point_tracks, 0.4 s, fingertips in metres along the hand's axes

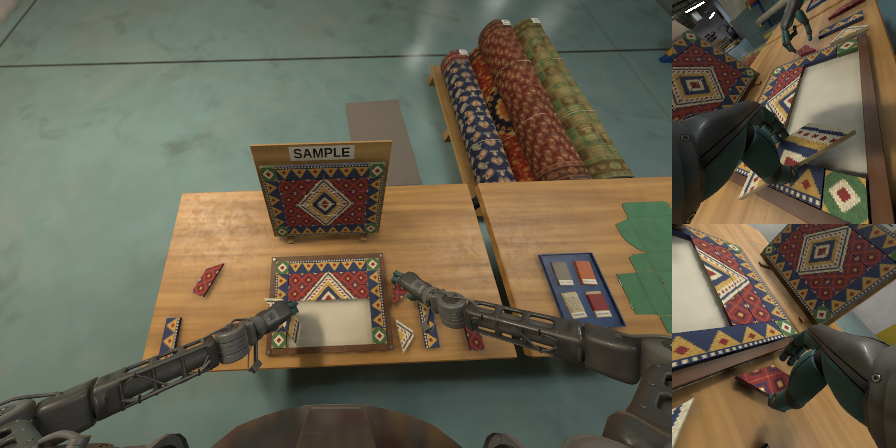R 242 235 817, 0 37 93, -60 -74 29, 56, tips 15 12 125, 23 82 126, 6 82 126, -10 40 66. L -171 315 764, 0 36 93, -76 60 -24, 45, tips 15 -16 124, 23 -76 125, 6 -76 125, -10 -43 56. Base. Head 0 69. Camera 1688, 0 -36 -93
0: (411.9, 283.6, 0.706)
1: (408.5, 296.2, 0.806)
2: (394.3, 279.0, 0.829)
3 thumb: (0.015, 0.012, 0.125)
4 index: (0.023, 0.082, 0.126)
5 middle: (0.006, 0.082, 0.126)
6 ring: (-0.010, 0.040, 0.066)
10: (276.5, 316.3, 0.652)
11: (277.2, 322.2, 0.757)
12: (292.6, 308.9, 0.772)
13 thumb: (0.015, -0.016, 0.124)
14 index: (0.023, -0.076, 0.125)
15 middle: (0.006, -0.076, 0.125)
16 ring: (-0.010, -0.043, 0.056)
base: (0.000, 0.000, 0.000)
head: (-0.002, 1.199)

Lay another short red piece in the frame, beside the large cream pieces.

0: (412.0, 283.6, 0.706)
1: (408.7, 296.3, 0.806)
2: (394.4, 279.0, 0.828)
4 index: (0.023, 0.083, 0.126)
5 middle: (0.006, 0.083, 0.126)
10: (290.6, 313.2, 0.655)
11: (289.9, 314.0, 0.765)
12: (304.4, 311.9, 0.768)
13 thumb: (0.016, -0.031, 0.122)
14 index: (0.023, -0.069, 0.124)
15 middle: (0.006, -0.068, 0.123)
